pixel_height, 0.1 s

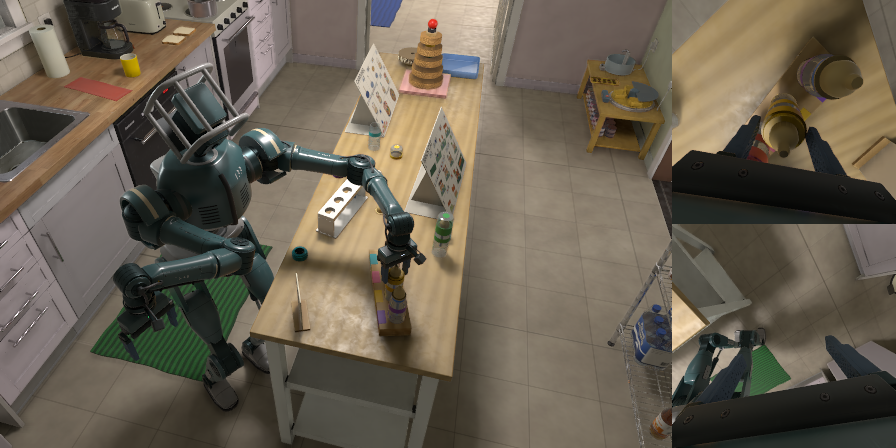R -446 1043 735, 0 100 -1, -57 -1 -82, 110. L 179 1161 1048, 0 100 0, -88 0 -48, 64. Base. Camera 1297, 0 67 74, 100 0 0

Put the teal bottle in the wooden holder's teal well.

R153337254 L394273139500500500506 B500500500
